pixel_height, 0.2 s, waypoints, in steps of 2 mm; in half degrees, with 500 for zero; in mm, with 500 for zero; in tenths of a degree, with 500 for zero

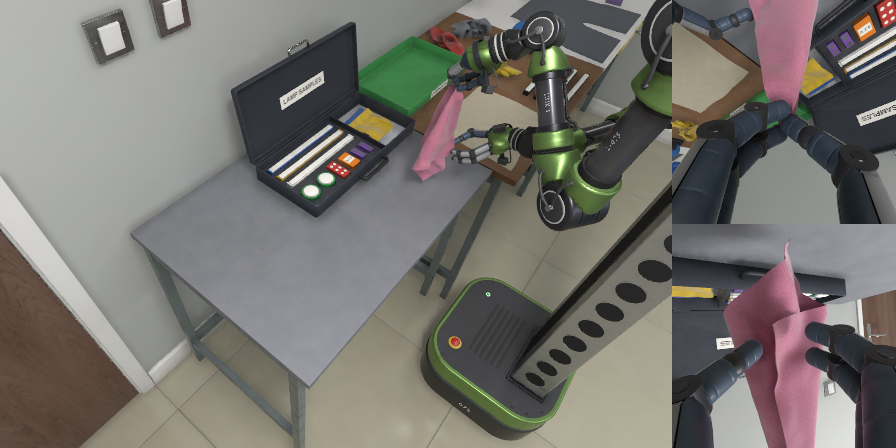R 380 795 943, -89 43 13, -15 0 -99, 34, tips 0 -26 145, 12 25 147, -12 25 147. L 336 598 955, -14 86 49, -99 -11 -9, 0, tips 0 6 145, 12 -4 147, -12 -3 147. Base. Camera 1761, 4 77 63, 100 -5 0

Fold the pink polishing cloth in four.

R453147481500500500499t500500500i500500500m500500500 Lt500488495i500510495m500510495 B500500500
